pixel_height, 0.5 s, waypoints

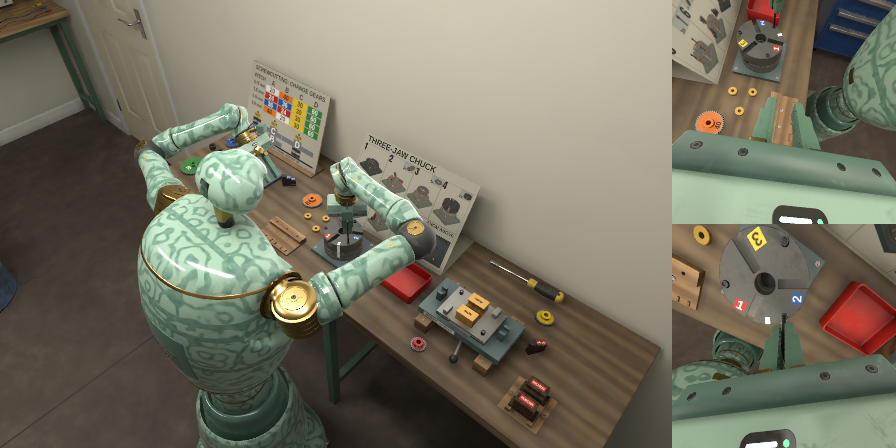R -1 1062 1043, 0 100 0, 100 0 -1, 5. L -231 981 1196, 51 70 -49, -70 0 -72, 22. Base. Camera 1212, -2 71 71, 100 3 0

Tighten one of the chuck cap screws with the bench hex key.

R347229147500635500496 L270176231500500499500 B500500500
